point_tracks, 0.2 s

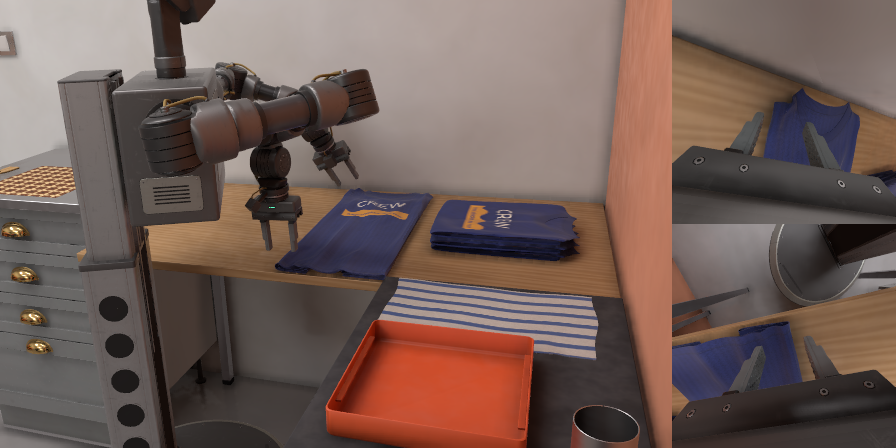R -131 51 1597, 9 93 37, -95 -3 31, 55. L 34 -147 2143, 50 72 48, 85 -33 -40, 55. Base. Camera 628, -4 -94 -33
0: (274.3, 197.3, 1.553)
1: (295.0, 244.9, 1.585)
2: (266.2, 243.6, 1.609)
10: (326.7, 148.5, 2.086)
11: (355.8, 173.2, 2.128)
12: (335.7, 181.6, 2.158)
base: (0.000, 0.000, 0.000)

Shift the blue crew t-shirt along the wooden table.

0: (274.9, 189.3, 1.548)
1: (294.6, 237.5, 1.581)
2: (265.7, 235.7, 1.604)
10: (326.1, 142.5, 2.078)
11: (355.3, 167.4, 2.120)
12: (335.2, 175.8, 2.150)
base: (0.000, 0.000, -0.001)
